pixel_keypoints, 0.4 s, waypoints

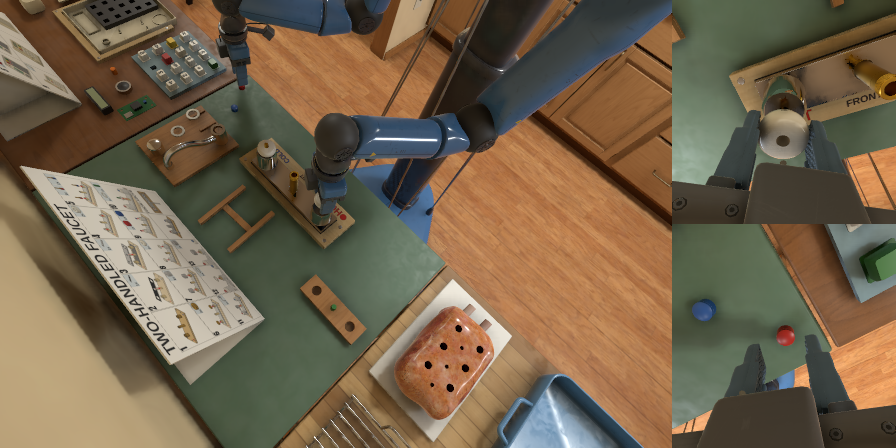R -272 -422 997, -13 40 91, -38 -86 33, 38. L -27 -56 790, -13 40 91, -24 -90 36, 42. Base. Camera 1702, 13 -40 -91

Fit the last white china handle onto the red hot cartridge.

R398221500 L492429536484454529488485534 B500500500
